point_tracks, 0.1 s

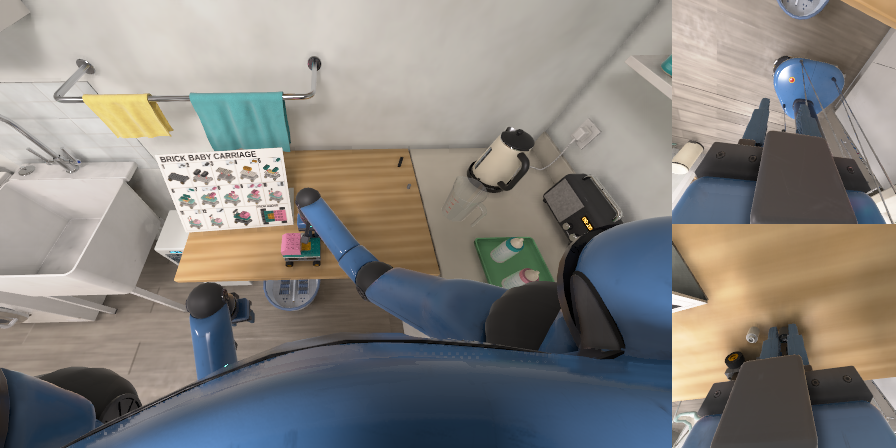R -84 42 920, 0 51 86, 100 -3 2, 15. L -271 276 700, 0 51 86, 98 -15 9, 40. Base. Head -10 59. Camera 833, 0 -51 -86
0: (310.3, 217.2, 0.817)
1: (308.5, 234.2, 0.920)
2: (317.6, 233.9, 0.920)
10: (225.8, 309.5, 0.597)
11: (252.3, 316.1, 0.703)
12: (231.2, 319.9, 0.697)
base: (0.000, 0.000, 0.000)
head: (-0.173, 1.031)

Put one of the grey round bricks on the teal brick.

0: (309.9, 212.5, 0.786)
1: (310.0, 230.5, 0.889)
2: (315.5, 230.3, 0.890)
10: (225.8, 309.6, 0.597)
11: (252.4, 316.2, 0.702)
12: (231.2, 320.0, 0.697)
base: (0.000, 0.000, -0.001)
head: (-0.175, 1.031)
